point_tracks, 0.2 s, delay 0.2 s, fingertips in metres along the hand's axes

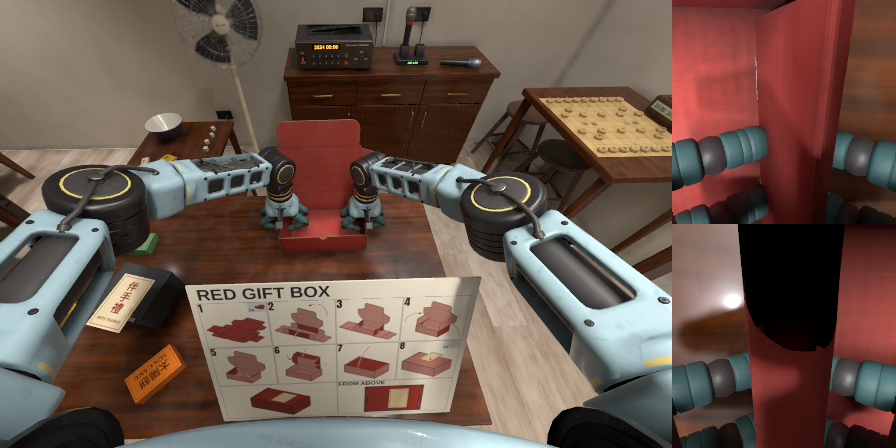R 74 10 760, -1 60 80, -100 5 -4, 4, tips 19 -10 107, 19 10 107, -19 10 107, -19 -10 107. L -141 9 736, -5 60 80, -100 2 -8, 13, tips 18 16 107, 19 -14 106, -19 -14 106, -19 15 106. Base. Head 0 53. Camera 605, 0 -61 -79
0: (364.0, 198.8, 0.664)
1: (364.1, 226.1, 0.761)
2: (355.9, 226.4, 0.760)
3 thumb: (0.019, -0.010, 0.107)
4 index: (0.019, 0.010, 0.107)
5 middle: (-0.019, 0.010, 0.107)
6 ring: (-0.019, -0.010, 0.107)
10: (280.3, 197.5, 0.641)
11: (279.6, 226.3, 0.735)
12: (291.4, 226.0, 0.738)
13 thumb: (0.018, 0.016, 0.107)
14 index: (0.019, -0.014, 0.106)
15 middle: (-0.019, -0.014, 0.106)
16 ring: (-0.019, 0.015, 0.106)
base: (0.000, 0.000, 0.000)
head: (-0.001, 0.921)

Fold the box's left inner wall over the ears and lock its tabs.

0: (363.8, 203.0, 0.676)
1: (363.4, 229.5, 0.772)
2: (356.7, 229.9, 0.771)
3 thumb: (0.019, -0.008, 0.107)
4 index: (0.019, 0.006, 0.105)
5 middle: (-0.019, 0.006, 0.105)
6 ring: (-0.019, -0.006, 0.105)
10: (281.4, 198.1, 0.646)
11: (282.1, 226.7, 0.740)
12: (289.1, 226.6, 0.742)
13 thumb: (0.018, 0.011, 0.103)
14 index: (0.019, -0.005, 0.100)
15 middle: (-0.019, -0.005, 0.100)
16 ring: (-0.019, 0.007, 0.102)
head: (-0.002, 0.921)
